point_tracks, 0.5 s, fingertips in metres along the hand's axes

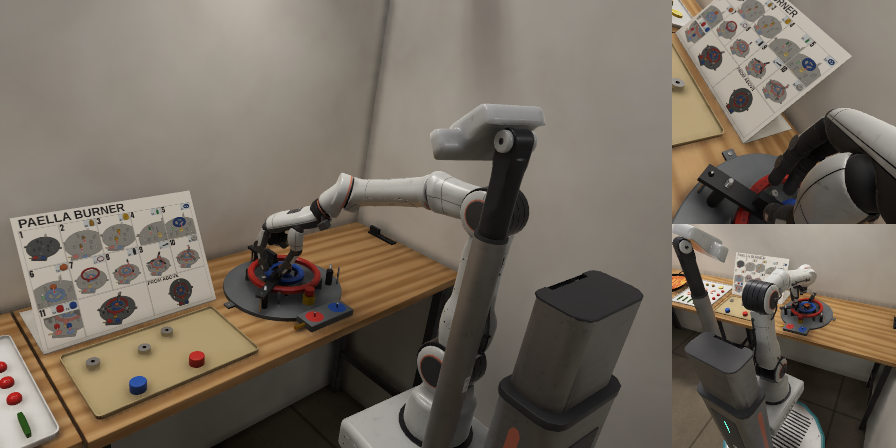R -165 112 1373, -25 88 40, -93 -33 15, 20, tips 21 45 177, 34 87 178, 9 87 178, -14 57 93, -31 55 84. Base. Camera 760, 12 -91 -39
0: (283.2, 225.3, 1.325)
1: (280.6, 267.2, 1.370)
2: (267.0, 262.0, 1.376)
3 thumb: (0.021, 0.045, 0.177)
4 index: (0.034, 0.087, 0.178)
5 middle: (0.009, 0.087, 0.178)
6 ring: (-0.014, 0.057, 0.093)
7 little: (-0.031, 0.055, 0.084)
base: (0.000, 0.000, 0.000)

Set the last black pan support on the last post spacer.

0: (283.3, 222.1, 1.321)
1: (280.7, 264.2, 1.366)
2: (267.1, 259.1, 1.372)
3 thumb: (0.021, 0.046, 0.177)
6 ring: (-0.014, 0.057, 0.094)
7 little: (-0.030, 0.056, 0.084)
